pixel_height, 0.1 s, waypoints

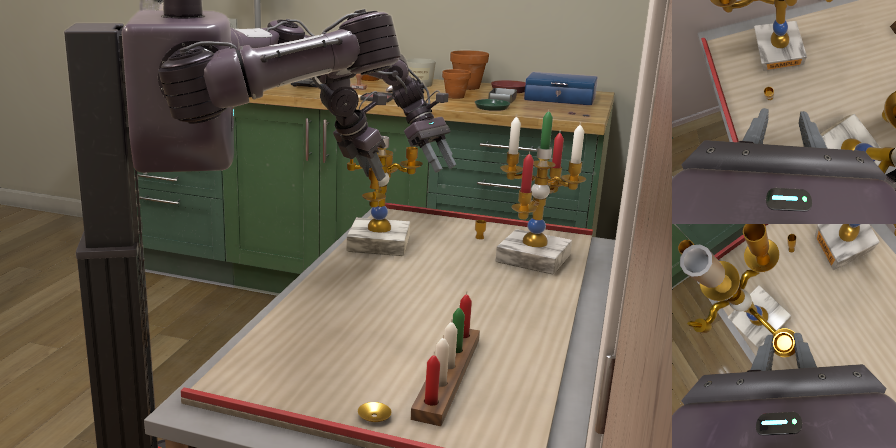R 92 498 1702, 39 87 30, 61 0 -79, 28. L 278 538 1911, 43 78 -46, -73 0 -68, 44. Base. Camera 729, 0 34 94, 100 -1 0

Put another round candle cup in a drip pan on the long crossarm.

R373172229501501500492 L443164192500502499500 B500501500
